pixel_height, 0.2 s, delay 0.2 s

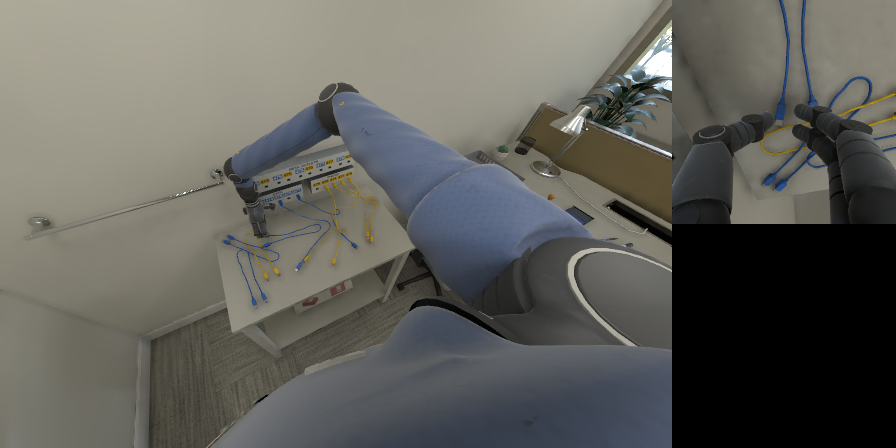R -344 848 645, 0 100 -1, 16 -1 -99, 24, tips 0 -24 177, 15 22 178, -15 23 178. Base. Head -27 51. Camera 910, 0 78 63, 100 0 0

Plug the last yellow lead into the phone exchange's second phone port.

R264232026500501500491t500503500i500497499m500496500 B500500500
